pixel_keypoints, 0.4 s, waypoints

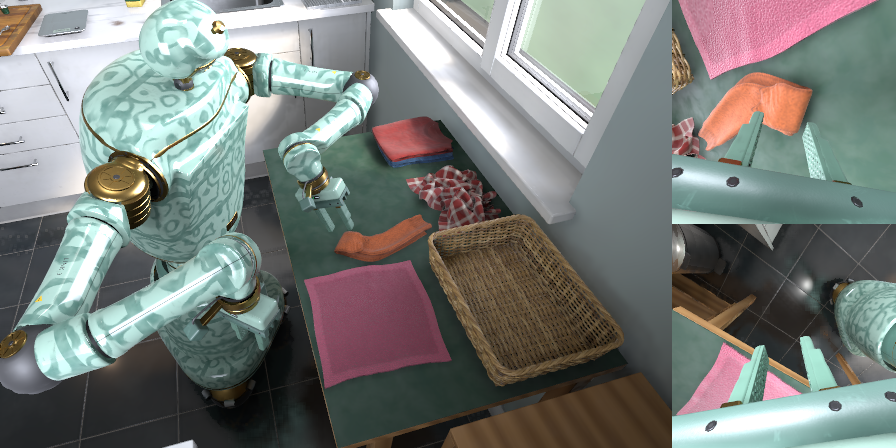R -148 201 788, 3 70 72, -89 -31 34, 36. L 9 2 1061, 42 73 54, -84 8 54, 44. Base. Camera 840, -2 -69 -72

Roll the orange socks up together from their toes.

R404609500 L485461530495517528516516529
